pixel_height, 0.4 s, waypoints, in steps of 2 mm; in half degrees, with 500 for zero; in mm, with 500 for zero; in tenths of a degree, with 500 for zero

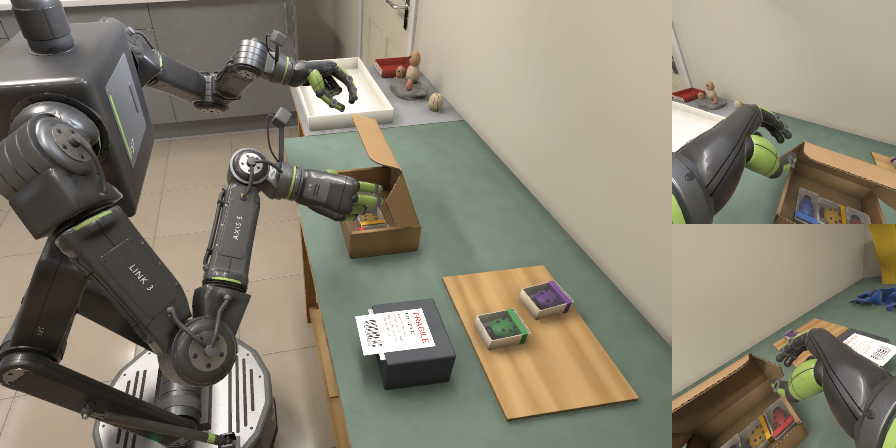R 55 487 682, 63 52 57, 73 -14 -67, 26, tips 15 26 124, 24 67 126, 6 68 125, -10 40 66, -21 39 60. L 20 434 951, 65 65 -38, -65 23 -72, 23, tips 16 -28 124, 24 -65 125, 6 -66 125, -10 -40 66, -21 -39 59. Base. Camera 1516, 0 64 77, 100 0 0

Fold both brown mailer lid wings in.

R387197511499499510499t499500501i500500500m500500500r500500499l500500500 L353115514482487499503t499502501i501498500m500499500r500500501l500500501 B500500500
